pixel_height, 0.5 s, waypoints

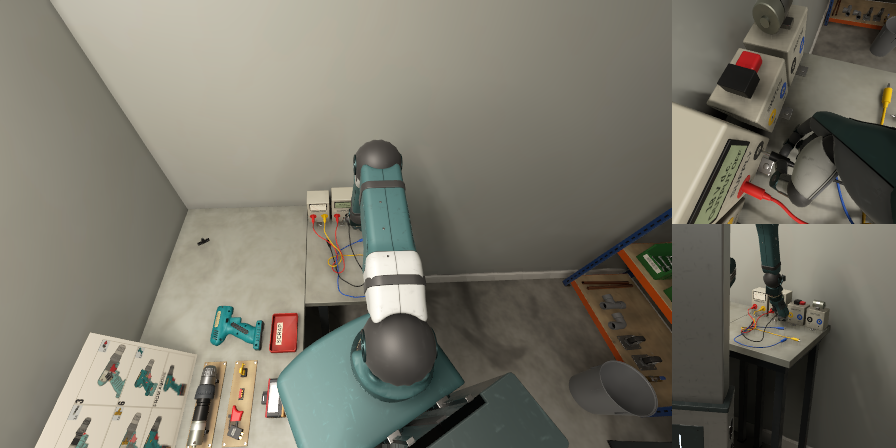R 49 915 699, -58 65 48, 75 66 2, 0, tips 18 35 107, 20 56 109, 6 45 62. Base. Camera 950, 0 80 60, 100 0 0

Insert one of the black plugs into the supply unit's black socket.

R347222036487495498499t502511494i502488492m500500500 B500500500
